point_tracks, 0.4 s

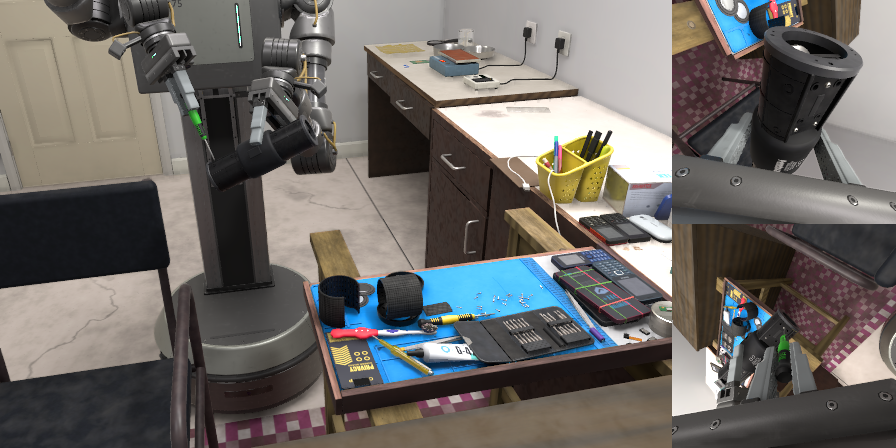R -276 -220 1114, 40 92 0, -65 29 70, 16. L -127 -138 1100, -10 92 -38, -38 -38 -84, 69. Camera 611, -3 -89 -46
0: (161.8, 46.6, 1.115)
1: (192.1, 101.3, 1.102)
2: (183.0, 109.4, 1.127)
10: (275.0, 93.7, 1.145)
11: (254.1, 136.1, 1.062)
12: (277.3, 159.8, 1.137)

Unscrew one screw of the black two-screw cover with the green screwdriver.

0: (161.7, 46.4, 1.114)
1: (185.1, 105.1, 1.107)
2: (189.2, 106.3, 1.127)
10: (275.0, 93.3, 1.145)
11: (256.6, 138.2, 1.070)
12: (274.9, 157.0, 1.129)
